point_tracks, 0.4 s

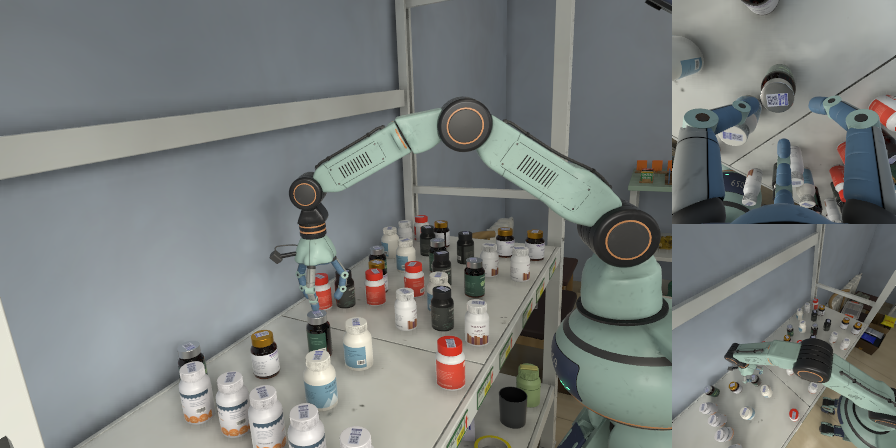R -36 168 1117, 9 96 27, 24 -29 93, 64, tips 0 -40 146, 35 20 147, -35 20 146. Base. Camera 601, -8 -96 -27
0: (313.8, 246.8, 1.084)
1: (314.1, 303.9, 1.078)
2: (324.0, 288.2, 1.156)
3: (0.000, -0.040, 0.146)
4: (0.035, 0.020, 0.147)
5: (-0.035, 0.020, 0.146)
base: (0.000, 0.000, 0.000)

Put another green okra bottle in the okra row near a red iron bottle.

0: (310.8, 248.6, 1.073)
1: (311.1, 306.4, 1.067)
2: (321.3, 290.3, 1.146)
3: (0.000, -0.041, 0.147)
